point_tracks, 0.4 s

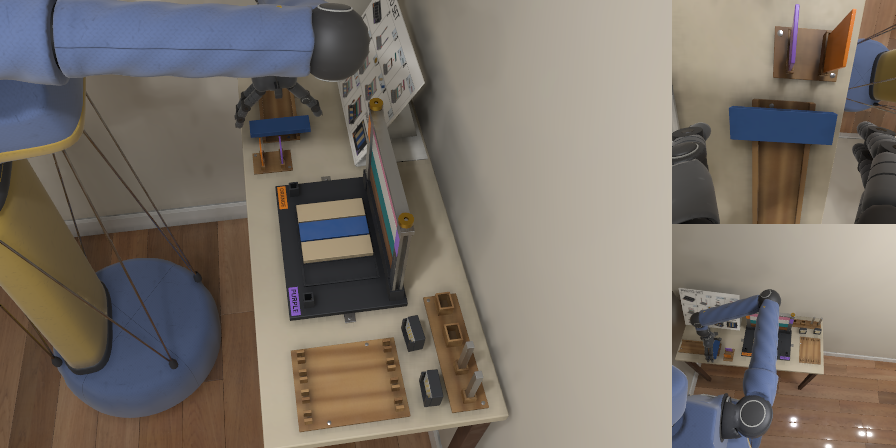R -152 -283 1614, 0 59 80, -99 11 -9, 152, tips 0 -105 169, 15 102 171, -15 103 171. Base. Camera 2066, 0 -58 -81
0: (273.7, 79.1, 1.517)
1: (309.8, 111.7, 1.622)
2: (244.2, 118.2, 1.606)
3: (0.000, -0.105, 0.169)
4: (0.015, 0.102, 0.171)
5: (-0.015, 0.103, 0.171)
base: (0.000, 0.000, 0.000)

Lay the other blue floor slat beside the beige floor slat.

0: (273.7, 81.1, 1.521)
1: (309.9, 113.1, 1.625)
2: (244.5, 119.8, 1.610)
3: (0.000, -0.104, 0.169)
base: (0.000, 0.000, 0.001)
